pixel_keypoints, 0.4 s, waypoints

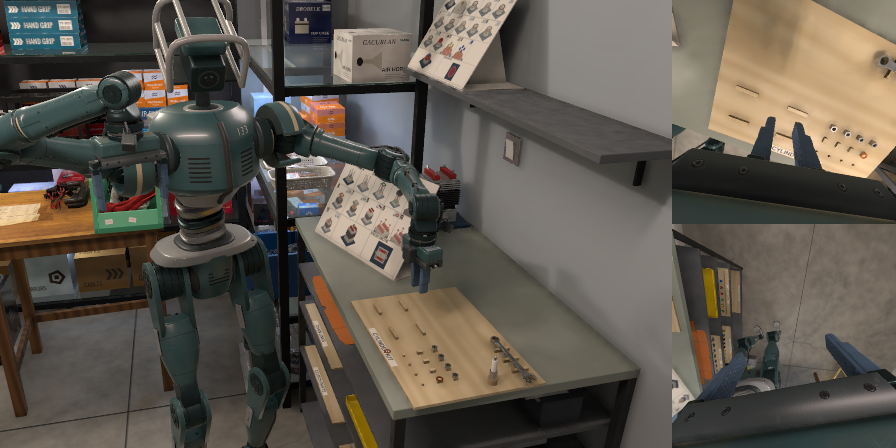R -394 -51 1179, -1 92 40, -82 22 -53, 110. L 205 149 1485, 0 90 43, 43 39 -82, 25. Base. Camera 842, 1 -92 -40

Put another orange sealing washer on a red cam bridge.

R291370500 L557593442560669439550654441 B500500500
